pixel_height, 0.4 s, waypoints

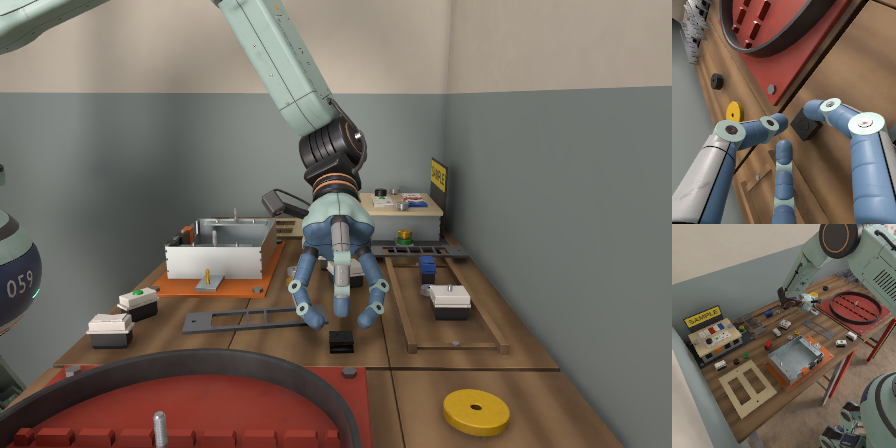R 7 226 518, 4 62 -79, -4 79 62, 27, tips 0 -4 144, 26 15 147, -26 16 147. Base. Camera 271, 0 24 97, 100 0 0

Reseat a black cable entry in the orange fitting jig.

R340327024500500500499t500500500i500500500m500501500 B500500500
